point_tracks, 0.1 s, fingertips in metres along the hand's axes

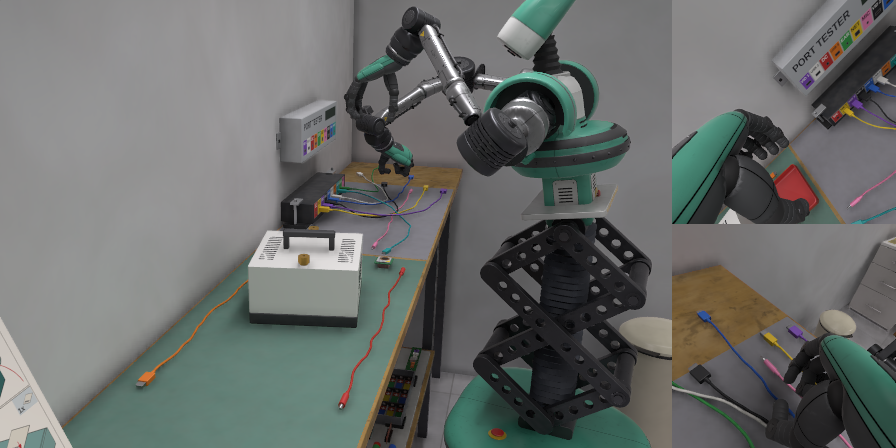R 168 -144 2014, -12 71 70, 97 -6 22, 9, tips 18 30 107, 18 64 108, 6 44 74, -10 40 66, -21 39 59. L 86 -242 1525, -1 95 30, 89 14 -42, 61, tips 15 -9 125, 21 -85 126, 4 -85 125, -12 -86 122, -27 -87 110. Base. Camera 538, 1 -95 -30
0: (400.0, 141.1, 1.931)
1: (387.7, 173.8, 2.011)
2: (397.4, 173.4, 2.017)
3 thumb: (0.018, 0.030, 0.107)
4 index: (0.018, 0.064, 0.108)
5 middle: (0.006, 0.044, 0.074)
6 ring: (-0.010, 0.040, 0.066)
7 little: (-0.021, 0.039, 0.059)
10: (375.2, 57.7, 1.489)
11: (390.6, 114.7, 1.508)
12: (357.1, 112.0, 1.542)
13 thumb: (0.015, -0.009, 0.125)
14 index: (0.021, -0.085, 0.126)
15 middle: (0.004, -0.085, 0.125)
16 ring: (-0.012, -0.086, 0.122)
17 little: (-0.027, -0.087, 0.110)
base: (0.000, 0.000, 0.000)

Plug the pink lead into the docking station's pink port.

0: (402.2, 141.6, 1.944)
1: (392.6, 174.1, 2.027)
2: (402.5, 174.1, 2.029)
3 thumb: (0.018, 0.029, 0.107)
4 index: (0.018, 0.065, 0.108)
5 middle: (0.006, 0.043, 0.074)
10: (375.2, 57.9, 1.489)
11: (390.6, 114.9, 1.508)
12: (357.1, 112.2, 1.542)
14 index: (0.021, -0.084, 0.126)
15 middle: (0.004, -0.084, 0.125)
17 little: (-0.027, -0.087, 0.109)
